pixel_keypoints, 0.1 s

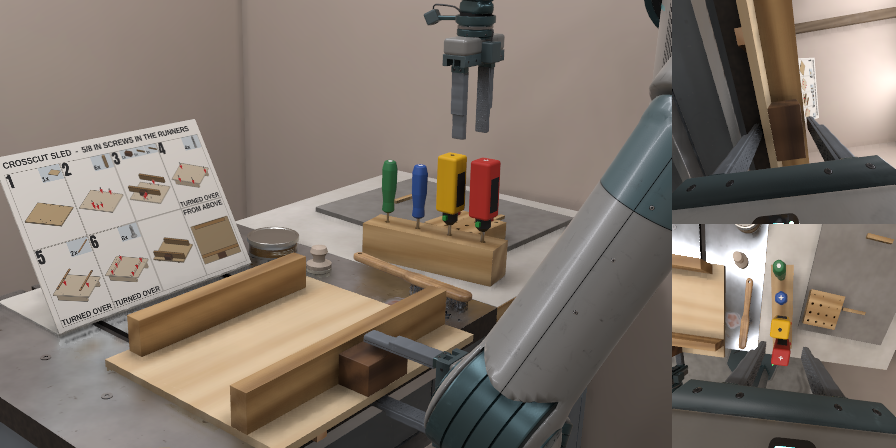R 244 -172 1586, 0 95 31, 66 -24 71, 66. L 55 205 1241, -75 -22 62, 1 -95 -32, 84. Base. Camera 624, 1 -95 -32

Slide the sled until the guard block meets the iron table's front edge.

R636258500620363500645351500 L620765489 B500500500
